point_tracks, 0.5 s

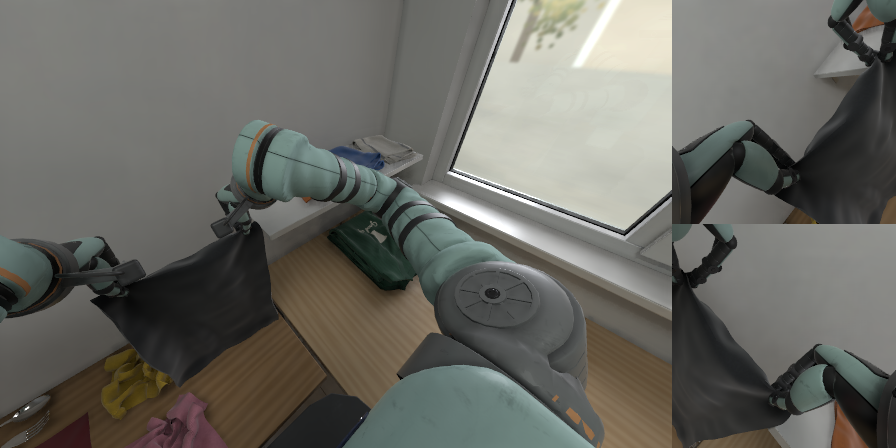R -173 6 407, -12 68 72, -76 -53 38, 0, tips 11 30 105, 16 42 105, 4 41 106. L -302 84 315, -10 66 74, 55 66 -51, 1, tips 12 -28 104, 14 -41 105, 5 -40 105. Base. Head -40 40. Camera 1532, 1 -76 -65
0: (224.8, 170.0, 0.321)
1: (243.5, 229.3, 0.404)
2: (236.9, 223.4, 0.411)
3: (0.011, 0.030, 0.105)
4: (0.016, 0.042, 0.105)
5: (0.004, 0.041, 0.106)
10: (47.1, 227.7, 0.226)
11: (120.7, 288.7, 0.310)
12: (119.7, 277.1, 0.320)
13: (0.012, -0.028, 0.104)
14: (0.014, -0.041, 0.105)
15: (0.005, -0.040, 0.105)
base: (0.000, 0.000, 0.000)
head: (-0.700, 0.700)

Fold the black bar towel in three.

0: (219.1, 148.2, 0.299)
1: (238.3, 215.4, 0.382)
2: (231.4, 209.2, 0.389)
3: (0.015, 0.050, 0.097)
4: (0.016, 0.028, 0.100)
5: (0.004, 0.035, 0.102)
10: (16.6, 202.5, 0.203)
11: (105.0, 274.1, 0.288)
12: (104.4, 262.4, 0.298)
13: (0.014, -0.046, 0.097)
14: (0.017, -0.030, 0.100)
15: (0.004, -0.034, 0.102)
head: (-0.698, 0.700)
